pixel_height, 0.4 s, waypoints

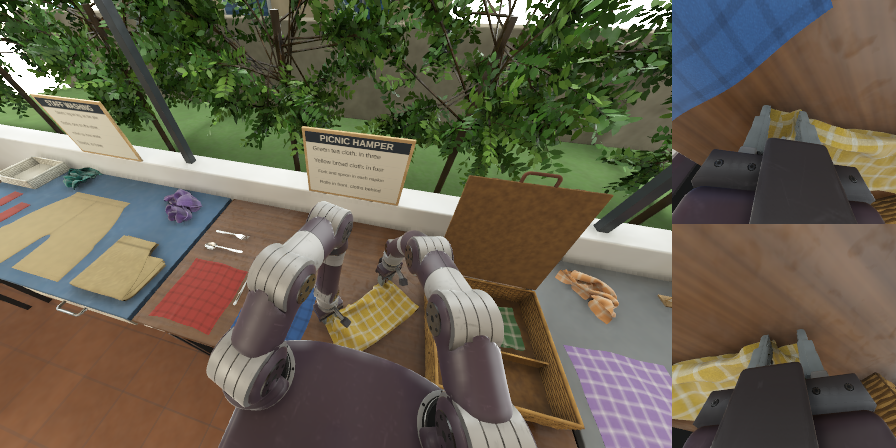R 209 869 462, -1 100 0, 85 1 53, 37. L -26 868 308, 1 100 1, 85 -2 53, 38. Base. Head 15 48. Camera 883, 0 74 67, 100 0 0

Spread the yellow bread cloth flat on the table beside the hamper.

R384278015500500500499 L328316013499500501501
